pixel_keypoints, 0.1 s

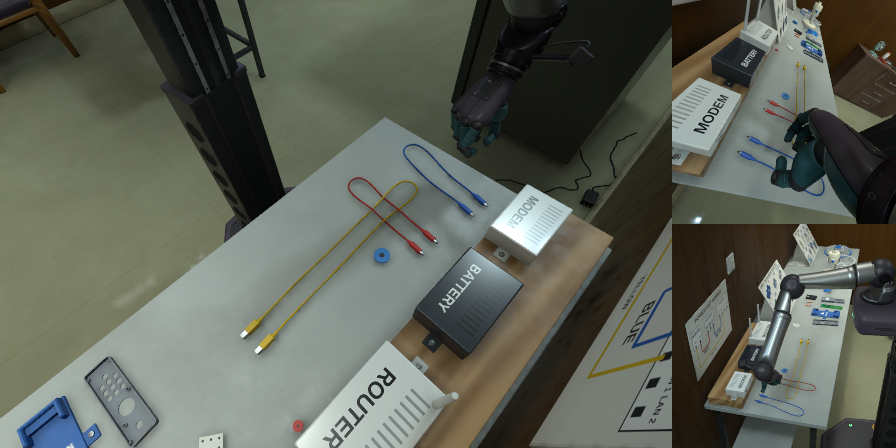R 276 -141 661, 17 65 74, -82 51 -26, 13, tips 17 26 106, 18 65 107, 6 43 74, -10 40 66, -21 40 59. Base. Camera 621, -7 -53 -85

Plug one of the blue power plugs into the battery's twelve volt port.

R649305500645386499635395501t501502500i500500501m500500502r500500501l500499500
